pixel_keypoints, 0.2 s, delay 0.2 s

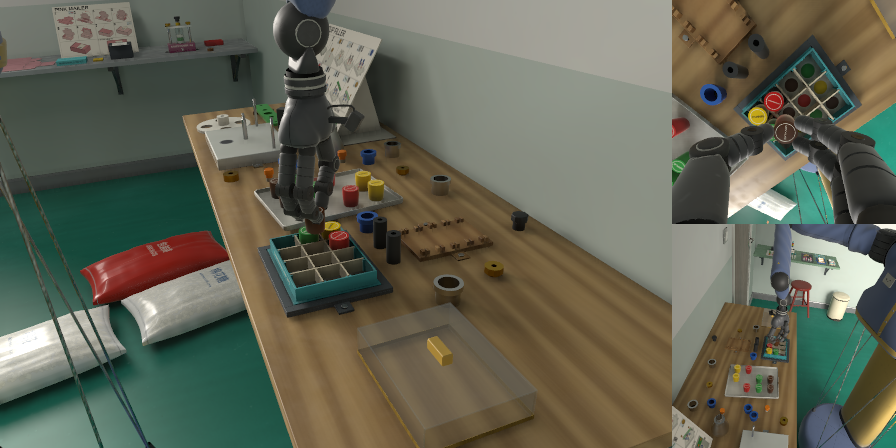R -34 -31 851, 5 89 46, -43 44 -79, 25, tips 0 -25 176, 15 23 178, -15 23 178. Camera 460, -4 -89 -45

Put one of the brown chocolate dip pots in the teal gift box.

R474396514483496505474507519t500505498i500496499m500496499
